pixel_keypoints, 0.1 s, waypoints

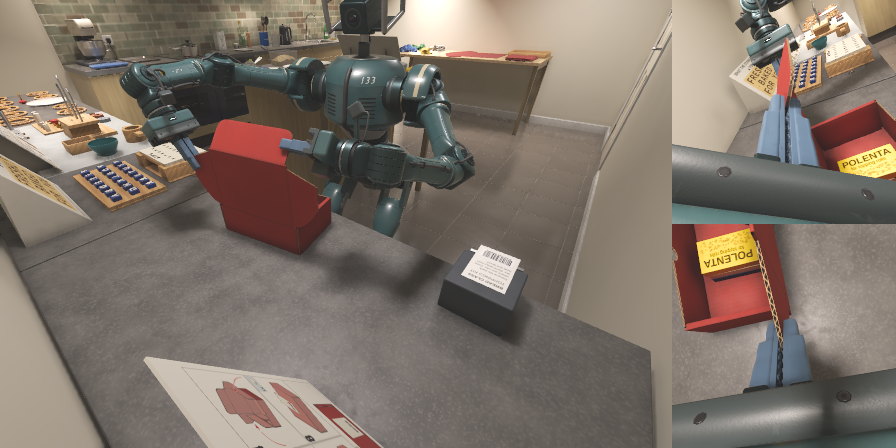R -339 -147 732, 49 83 26, -48 51 -72, 2. L -96 -157 604, -88 -26 40, 37 16 92, 2. Base. Camera 480, -1 -82 -58

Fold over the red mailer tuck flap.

R329341501363407496358410504 L506405525456394518453385530 B500500500
